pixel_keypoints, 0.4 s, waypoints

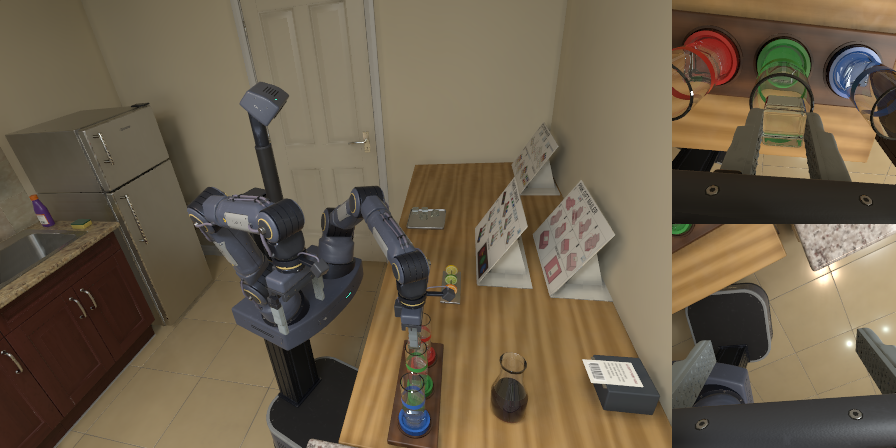R -73 187 847, 14 87 48, -59 46 -67, 110. L 207 295 1027, 14 87 48, -26 50 -83, 31. Base. Camera 991, -13 -87 -48

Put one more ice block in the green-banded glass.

R455560501 L576617504577677507578660500 B500500500
